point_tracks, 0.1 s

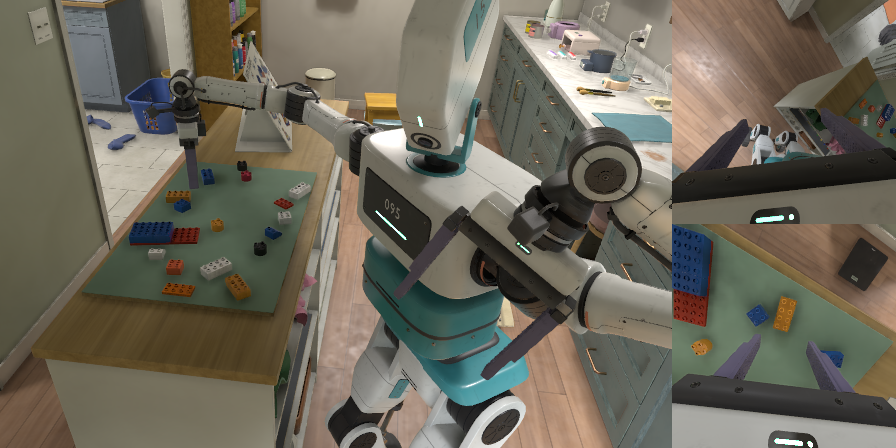R -393 -131 1468, -4 85 53, -24 -52 82, 81. L 136 125 651, -47 71 53, -72 -65 24, 128. Base. Camera 770, 4 -84 -53
0: (187.9, 134.8, 1.405)
1: (192.8, 184.0, 1.427)
2: (191.9, 167.6, 1.510)
10: (509.0, 259.7, 0.588)
11: (401.1, 284.4, 0.669)
12: (494.1, 369.3, 0.633)
base: (0.000, 0.000, 0.000)

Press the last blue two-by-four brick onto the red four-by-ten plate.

0: (194.6, 129.7, 1.449)
1: (199.8, 177.4, 1.472)
2: (197.4, 161.7, 1.553)
10: (508.9, 259.8, 0.588)
11: (401.0, 284.5, 0.669)
12: (494.0, 369.4, 0.633)
